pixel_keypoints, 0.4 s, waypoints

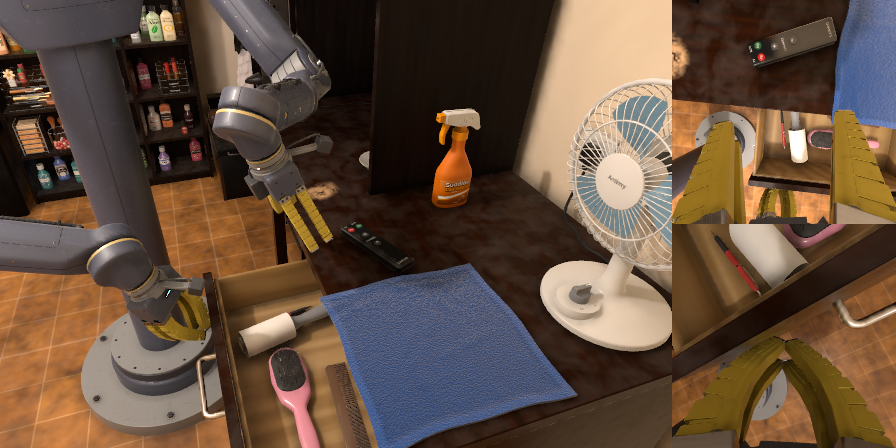R -265 208 924, 40 67 63, -25 74 -62, 0. L -60 2 868, 30 67 68, 50 50 -71, 109. Camera 740, 0 -81 -58

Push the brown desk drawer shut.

R370602534415636529413650530 L454401500496504499461450503
